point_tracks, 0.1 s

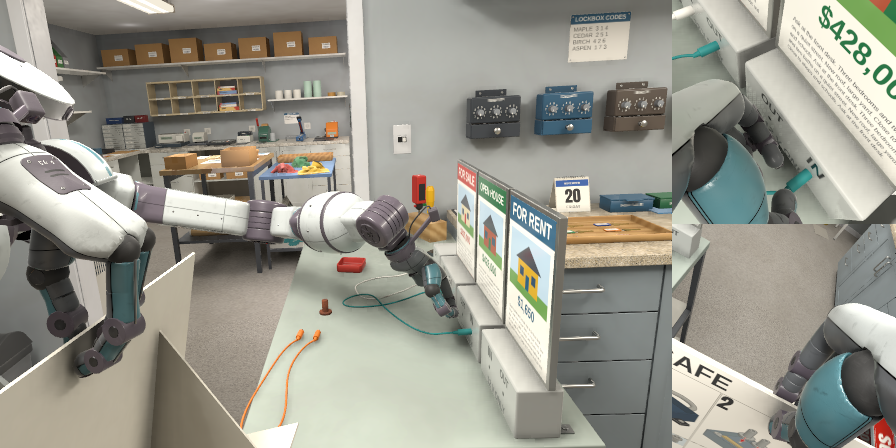R -203 101 399, -8 96 27, 98 12 -15, 0, tips 21 44 152, 29 60 153, 4 62 153. L 241 196 982, 38 86 -33, -39 -17 -90, 12, tips 24 -35 134, 26 -81 135, 9 -55 92. Base. Camera 517, -5 -97 -25
0: (85.2, 204.5, 0.367)
1: (83.6, 340.9, 0.400)
2: (105.0, 344.7, 0.397)
3: (0.021, 0.044, 0.152)
4: (0.029, 0.060, 0.153)
5: (0.004, 0.062, 0.153)
10: (425.5, 265.7, 1.022)
11: (450.0, 317.3, 0.968)
12: (452.6, 317.2, 0.997)
13: (0.024, -0.035, 0.134)
14: (0.026, -0.081, 0.135)
15: (0.009, -0.055, 0.092)
base: (0.000, 0.000, 0.000)

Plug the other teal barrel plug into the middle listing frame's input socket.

0: (85.1, 203.1, 0.367)
1: (83.3, 339.7, 0.400)
2: (104.7, 343.5, 0.397)
3: (0.023, 0.072, 0.141)
4: (0.029, 0.041, 0.143)
5: (0.006, 0.053, 0.148)
10: (418.8, 266.0, 1.022)
11: (443.3, 316.9, 0.963)
12: (448.7, 316.2, 0.990)
14: (0.026, -0.082, 0.135)
